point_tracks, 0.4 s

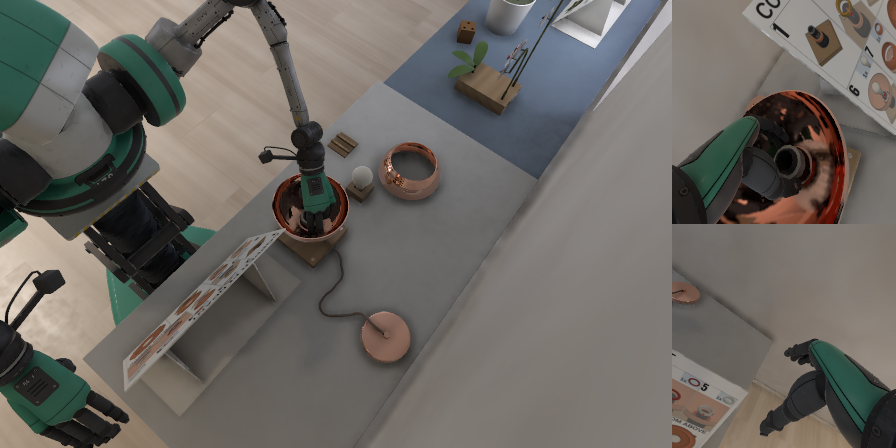R -365 257 657, -6 45 89, 78 58 -24, 96, tips 15 -12 123, 21 106 124, 4 106 125, -13 107 122, -28 104 102. L -65 -19 1114, -7 45 89, -27 -87 42, 59, tips 15 -10 125, 24 -84 126, 6 -83 125, -10 -40 66, -21 -39 59. Base. Camera 1100, 6 -45 -89
0: (51.1, 384.0, 0.550)
1: (68.7, 368.2, 0.671)
2: (118.0, 420.3, 0.642)
3: (0.015, -0.012, 0.123)
4: (0.021, 0.106, 0.124)
5: (0.004, 0.106, 0.125)
6: (-0.013, 0.107, 0.122)
7: (-0.028, 0.104, 0.102)
10: (310.5, 191.1, 1.008)
11: (305.8, 202.5, 1.131)
12: (313.3, 228.9, 1.098)
13: (0.015, -0.010, 0.125)
14: (0.024, -0.084, 0.126)
15: (0.006, -0.083, 0.125)
16: (-0.010, -0.040, 0.066)
17: (-0.021, -0.039, 0.059)
base: (0.000, 0.000, 0.000)

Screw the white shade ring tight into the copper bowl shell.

0: (51.1, 384.6, 0.550)
1: (68.7, 368.7, 0.671)
2: (118.0, 420.8, 0.643)
10: (310.5, 191.0, 1.008)
11: (302.5, 203.3, 1.129)
12: (317.2, 227.2, 1.101)
13: (0.016, -0.010, 0.125)
14: (0.024, -0.083, 0.126)
16: (-0.010, -0.040, 0.065)
